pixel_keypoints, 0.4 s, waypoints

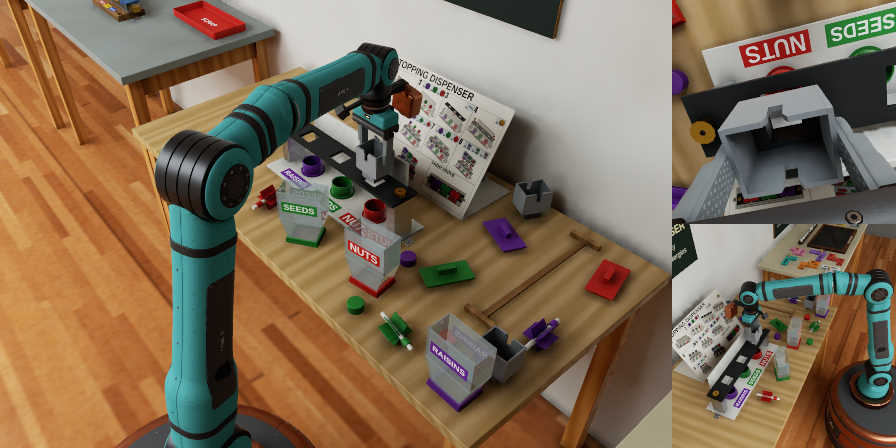R 93 -171 1447, 4 77 64, -62 -48 62, 73. Base. Camera 1000, -4 -77 -64

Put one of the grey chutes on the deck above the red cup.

R538331505549409507526388503 B500500500
